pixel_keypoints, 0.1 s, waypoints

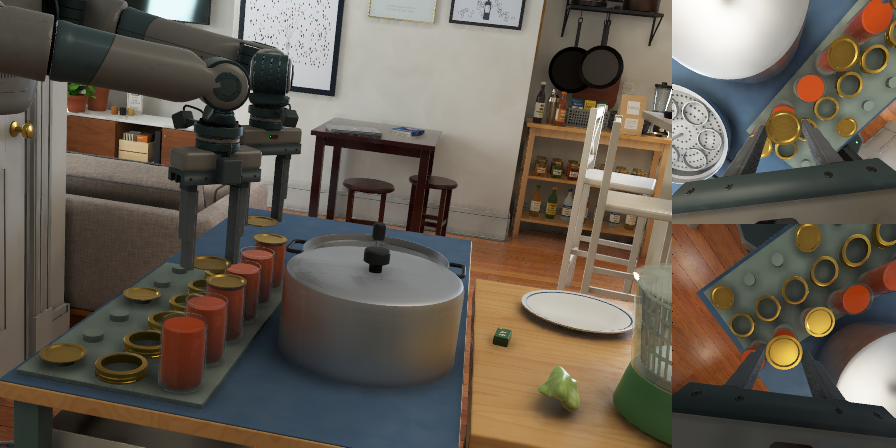R -189 50 1161, -10 96 25, 77 -8 63, 65. L -141 -14 1426, -10 96 25, -77 9 -63, 65. Base. Camera 535, 10 -96 -25

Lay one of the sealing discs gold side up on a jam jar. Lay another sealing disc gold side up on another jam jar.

R378451504350571506396562503 L427406503405504505440498502 B500500500
